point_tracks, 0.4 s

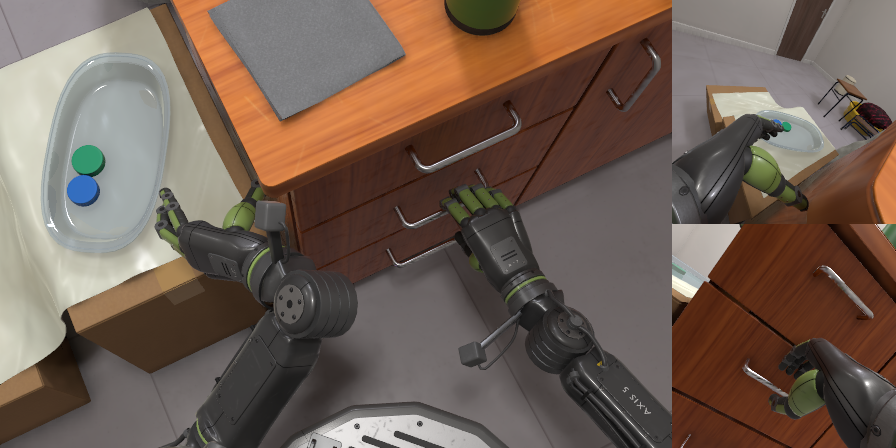R 164 -4 1092, -28 -31 91, -35 -85 -40, 39, tips 15 20 125, 21 74 126, 4 74 125, -12 72 122, -28 74 109. L -140 -39 927, -8 -66 75, 98 -20 -8, 96, tips 15 12 123, 21 -106 124, 4 -106 125, -13 -107 122, -28 -104 102. Camera 1485, -1 -31 -95
0: (495.5, 250.1, 0.983)
1: (461.3, 238.3, 1.104)
2: (448.8, 201.5, 1.080)
3: (0.015, 0.020, 0.125)
4: (0.021, 0.074, 0.126)
5: (0.004, 0.074, 0.125)
6: (-0.012, 0.072, 0.122)
7: (-0.028, 0.074, 0.109)
10: (210.2, 260.7, 0.837)
11: (263.1, 178.9, 0.923)
12: (166.6, 199.3, 0.932)
13: (0.015, 0.012, 0.123)
14: (0.021, -0.106, 0.124)
15: (0.004, -0.106, 0.125)
16: (-0.013, -0.107, 0.122)
17: (-0.028, -0.104, 0.102)

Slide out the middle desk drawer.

0: (496.0, 250.0, 0.982)
1: (460.9, 236.8, 1.102)
2: (449.8, 203.2, 1.081)
3: (0.015, 0.022, 0.124)
4: (0.021, 0.072, 0.125)
5: (0.004, 0.073, 0.125)
6: (-0.012, 0.070, 0.122)
7: (-0.028, 0.072, 0.109)
10: (210.2, 260.9, 0.837)
11: (263.0, 179.0, 0.922)
12: (166.5, 199.4, 0.931)
